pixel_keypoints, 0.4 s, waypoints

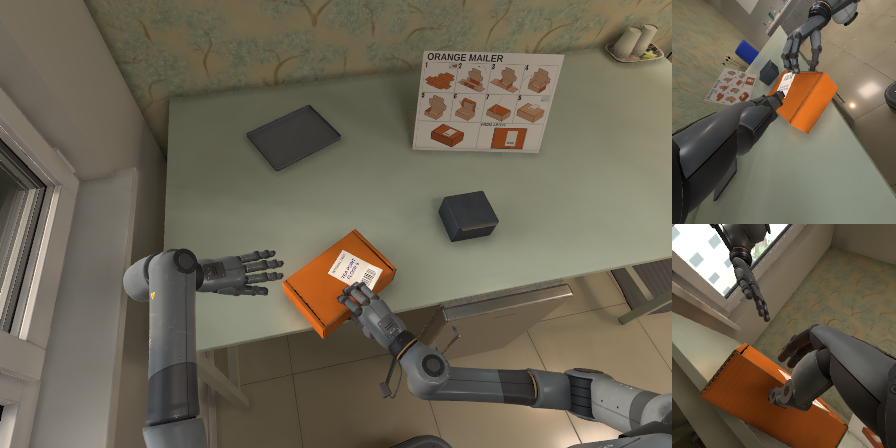R 32 193 892, -51 -13 85, -41 -83 -37, 43, tips 17 17 124, 26 76 125, 6 77 124, -15 78 121. L -220 142 862, -1 37 93, -92 35 -15, 28, tips 58 -103 74, 33 -143 96, 6 -153 101, -22 -144 97. Base. Camera 1938, 2 -55 -84

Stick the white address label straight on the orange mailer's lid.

R535635516511627515498592513t500501500i500500500m500499500r500500500 L388574500t500500500i500501501m500500500 B500500500
